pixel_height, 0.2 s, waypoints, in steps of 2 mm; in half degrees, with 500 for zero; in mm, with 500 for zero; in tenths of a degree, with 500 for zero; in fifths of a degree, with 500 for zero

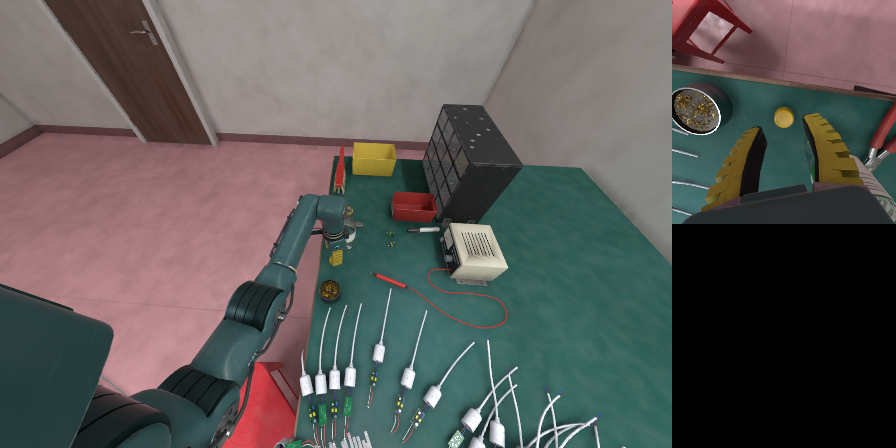R -9 679 397, 0 100 0, -32 0 95, 50. Base. Head 98 52. Camera 1478, 0 79 62, 100 0 0

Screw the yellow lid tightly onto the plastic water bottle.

R333257386500500500496 B500500500
